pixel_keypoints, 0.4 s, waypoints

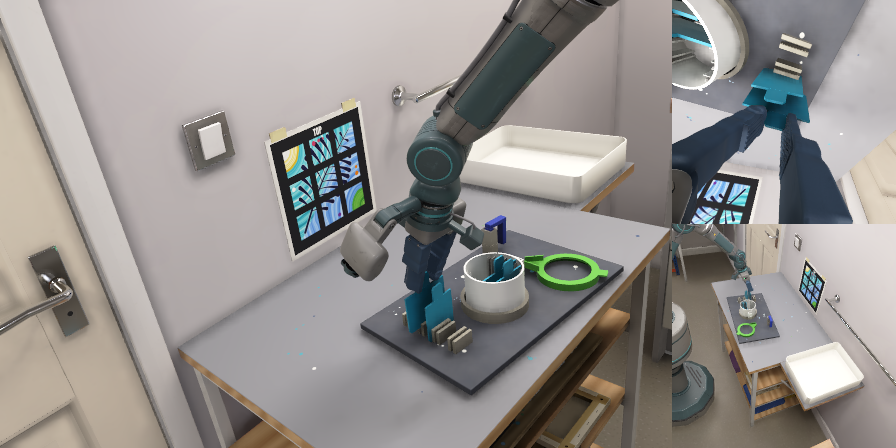R 128 90 917, -4 76 65, -77 39 -50, 23. Camera 619, -17 -88 -44

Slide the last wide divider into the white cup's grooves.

R593417464586508461577516473
